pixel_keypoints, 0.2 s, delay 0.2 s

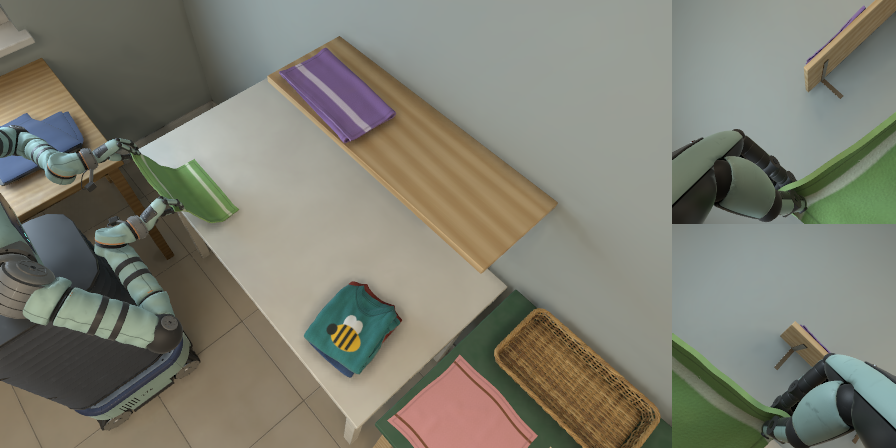R -445 -51 1313, 49 -9 86, 54 -75 -39, 0, tips 12 30 105, 17 40 105, 3 39 106. L -605 -215 1410, 61 3 80, -54 75 39, 0, tips 13 -30 106, 18 -42 105, 4 -40 105. Base. Camera 1276, 0 -51 -86

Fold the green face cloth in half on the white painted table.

R306475498t503521492i500489495m501494497 L261383499299399500303387498t502478491i499514494m500505497 B500500500
